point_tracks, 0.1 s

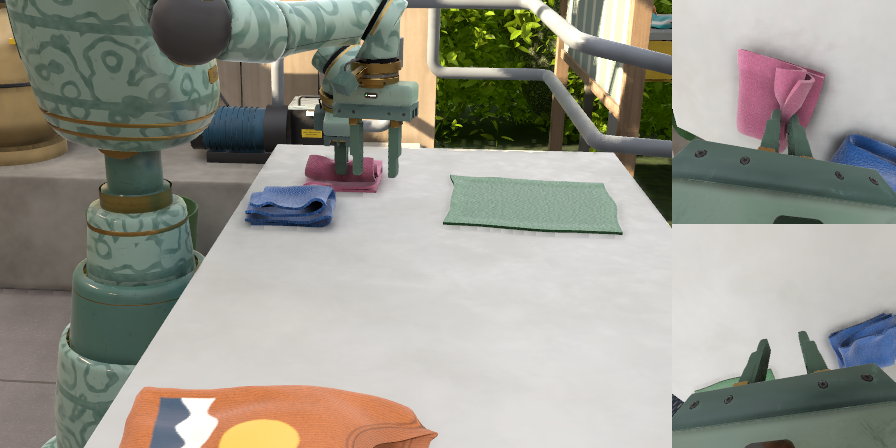R 56 -81 1282, 1 95 32, -95 -9 30, 41. L 10 -106 1604, 2 79 62, -11 62 -78, 11. Base. Camera 1269, 0 -94 -33
0: (374.9, 81.6, 1.244)
1: (395.3, 167.5, 1.273)
2: (354.2, 164.4, 1.291)
10: (339.7, 104.5, 1.530)
11: (339.9, 168.1, 1.592)
12: (341.8, 158.2, 1.616)
base: (0.000, 0.000, 0.000)

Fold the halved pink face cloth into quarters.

0: (374.9, 81.6, 1.244)
1: (395.2, 167.5, 1.273)
2: (354.2, 164.4, 1.291)
10: (339.9, 105.6, 1.530)
11: (339.7, 171.3, 1.587)
12: (342.4, 156.4, 1.623)
